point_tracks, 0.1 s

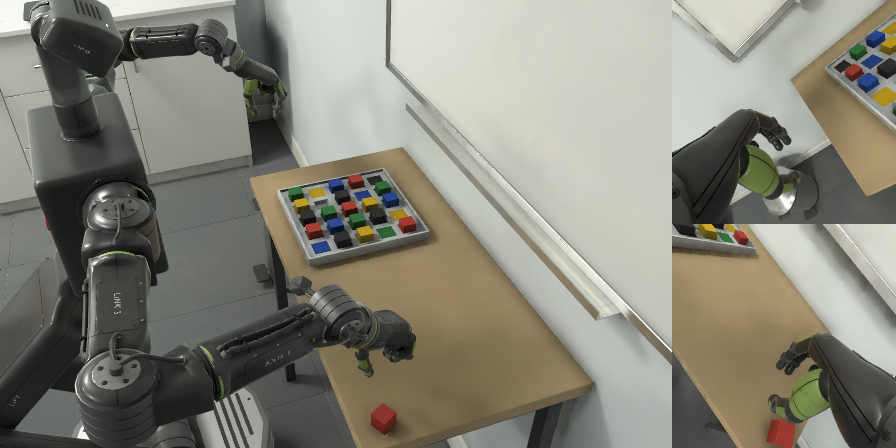R 73 226 1077, 4 79 61, 74 -43 51, 35, tips 15 22 124, 24 71 126, 6 72 125, -10 40 66, -21 39 60. L -173 -283 1619, 4 79 61, -95 21 -23, 37, tips 15 -21 124, 23 -73 125, 6 -73 125, -10 -41 66, -21 -39 59. Base. Camera 1669, -3 -79 -61
0: (379.7, 308.4, 1.003)
1: (367.2, 369.0, 1.063)
2: (390.9, 351.0, 1.091)
3: (0.015, 0.022, 0.124)
4: (0.024, 0.071, 0.126)
5: (0.006, 0.072, 0.125)
6: (-0.010, 0.040, 0.066)
7: (-0.021, 0.039, 0.060)
10: (259.9, 63.0, 1.546)
11: (253.7, 110.6, 1.612)
12: (276.2, 106.6, 1.625)
13: (0.015, -0.021, 0.124)
14: (0.023, -0.073, 0.125)
15: (0.006, -0.073, 0.125)
16: (-0.010, -0.041, 0.066)
17: (-0.021, -0.039, 0.059)
base: (0.000, 0.000, 0.000)

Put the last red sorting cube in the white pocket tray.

0: (382.6, 332.8, 0.970)
1: (369.9, 394.5, 1.029)
2: (393.1, 374.5, 1.059)
3: (0.015, 0.021, 0.124)
6: (-0.010, 0.041, 0.066)
10: (260.0, 63.2, 1.546)
11: (253.8, 110.8, 1.613)
12: (276.2, 106.8, 1.625)
14: (0.023, -0.072, 0.125)
17: (-0.021, -0.040, 0.059)
